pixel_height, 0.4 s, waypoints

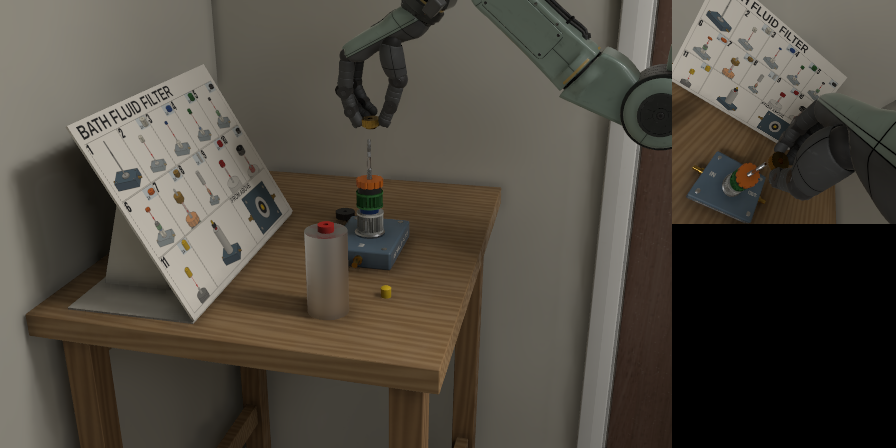R 48 302 1202, 0 100 1, -94 0 35, 18, tips 19 38 149, 27 78 151, 6 73 149, -16 69 145. Base. Camera 522, -1 37 93, 100 2 0

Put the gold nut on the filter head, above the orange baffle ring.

R369127202498499500486t504514496i499486496m500498499 B500500500
